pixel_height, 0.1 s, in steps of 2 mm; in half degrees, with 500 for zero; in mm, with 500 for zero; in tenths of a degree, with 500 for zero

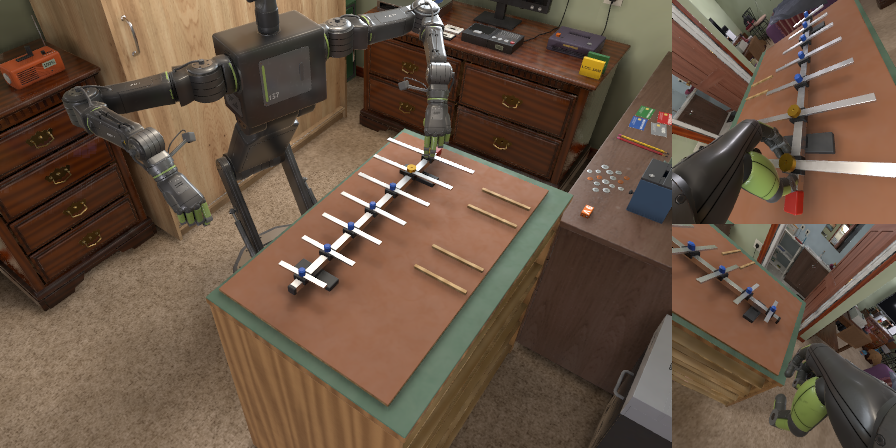R -368 912 954, 0 100 0, 76 0 -66, 15, tips 18 26 107, 17 68 107, 6 43 74, -10 40 66, -21 39 60. L 261 981 1326, 2 100 1, 10 -1 99, 32, tips 15 -24 124, 23 -71 126, 7 -70 125, -10 -40 65, -22 -39 59. Base. Camera 1926, -2 70 72, 100 3 0

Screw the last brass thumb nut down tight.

R197220507500500500501t500500501i500500500m500500500r500500499l501500500 L428148473499464500499t500500500i500500500m500500500r500500500l500500499 B500500500
